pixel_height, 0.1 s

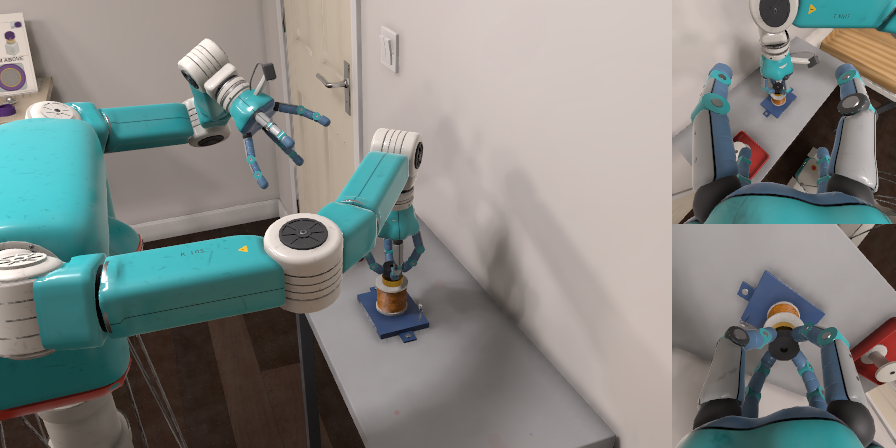R 73 610 889, -2 100 1, -12 -1 99, 27, tips 0 -20 123, 20 0 122, 0 20 123, -20 0 122. L -87 425 968, 69 58 -43, -2 -58 -81, 126, tips 0 72 123, 73 0 123, 0 -72 123, -73 0 123. Base. Camera 711, -2 51 86, 100 4 0

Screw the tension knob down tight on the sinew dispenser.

R392265102500534501485t500520489i474500485m500472483r526500485 L293151285i499500500m500500500r500500500 B500500500
